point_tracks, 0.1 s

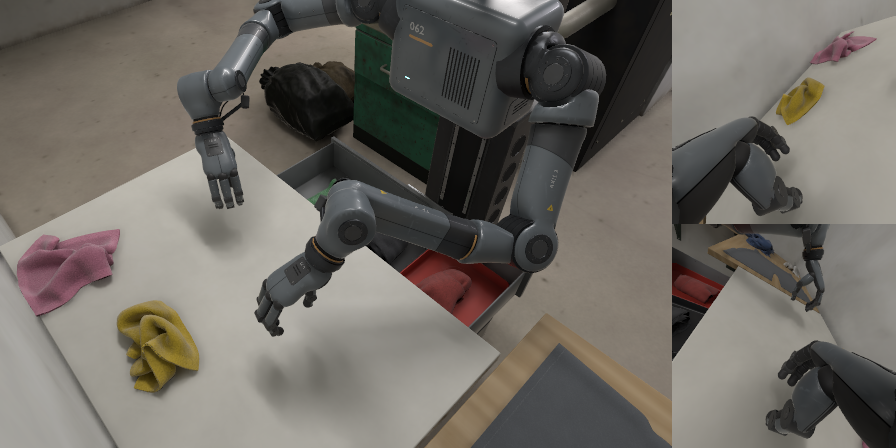R -228 -73 1070, 3 67 74, 28 71 -65, 46, tips 17 15 124, 26 78 125, 6 78 125, -15 78 121. L -81 147 849, -1 67 74, 89 -33 30, 50, tips 17 -14 123, 27 -80 125, 6 -80 124, -16 -80 121. Base. Camera 953, 0 -67 -74
0: (220.6, 147.6, 0.980)
1: (229.5, 180.4, 1.091)
2: (233.9, 200.3, 1.048)
3: (0.017, 0.015, 0.124)
4: (0.026, 0.078, 0.125)
5: (0.006, 0.078, 0.125)
6: (-0.015, 0.078, 0.121)
10: (284.1, 265.4, 0.761)
11: (307.2, 299.5, 0.860)
12: (270.4, 314.7, 0.839)
13: (0.017, -0.014, 0.123)
14: (0.027, -0.080, 0.125)
15: (0.006, -0.080, 0.124)
16: (-0.016, -0.080, 0.121)
base: (0.000, 0.000, 0.000)

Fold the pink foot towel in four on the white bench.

0: (195.2, 147.5, 0.978)
1: (208.4, 180.2, 1.089)
2: (207.1, 200.7, 1.045)
3: (0.017, 0.016, 0.124)
4: (0.026, 0.077, 0.125)
10: (284.0, 265.5, 0.761)
11: (307.3, 299.7, 0.860)
12: (270.3, 314.8, 0.839)
13: (0.017, -0.013, 0.123)
14: (0.026, -0.080, 0.125)
15: (0.006, -0.081, 0.124)
16: (-0.015, -0.081, 0.121)
base: (0.000, 0.000, 0.001)
